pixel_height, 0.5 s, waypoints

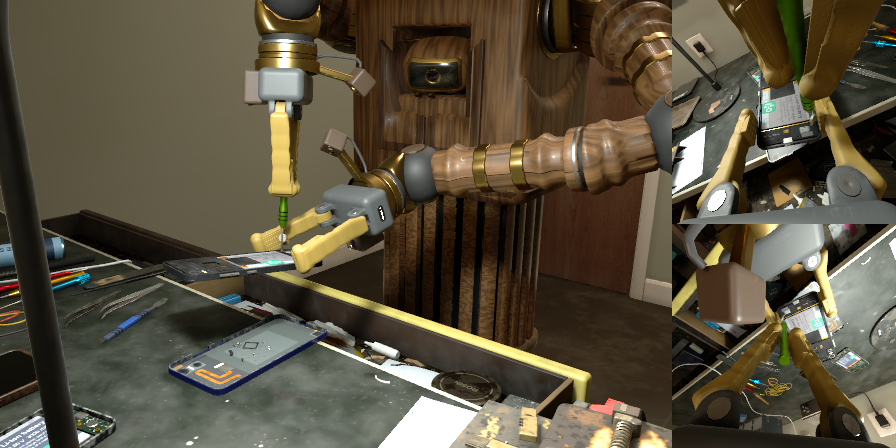R -57 145 689, -4 99 -12, -8 -12 -99, 8. L -55 210 652, -76 28 -59, -59 9 80, 71. Camera 296, 0 27 96, 100 0 0

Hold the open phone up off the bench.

R284184148506355517492 L285247087500500501491
